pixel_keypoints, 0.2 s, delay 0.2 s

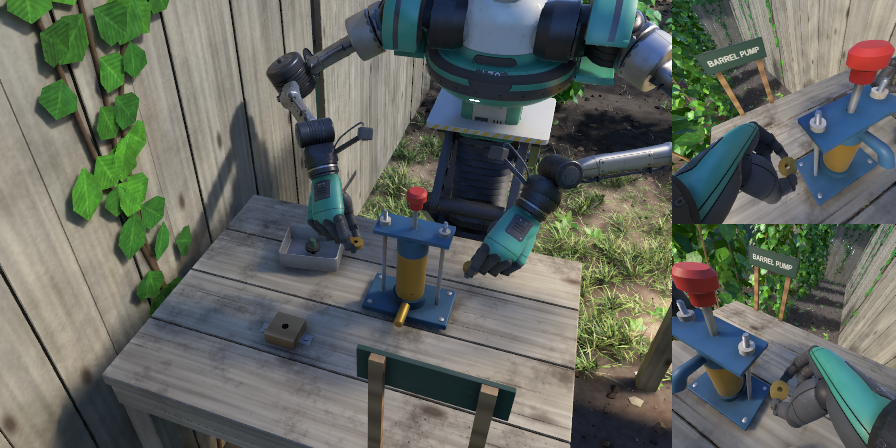R 34 33 1083, 44 76 48, -22 61 -76, 13, tips 15 27 124, 15 66 125, 7 45 63, -10 42 57, -22 41 51. L 249 76 1016, -34 59 74, 48 -56 67, 13, tips 15 -27 124, 15 -66 125, 7 -45 63, -10 -42 56, -22 -42 51. Base. Camera 833, -3 -78 -62

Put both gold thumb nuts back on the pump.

R496388440526464439524473447t500509498i501492498m500500500r499501499l501499501 L672434442635496444631505452t501491498i501507499m500500500r500500500l500500500 B500500500
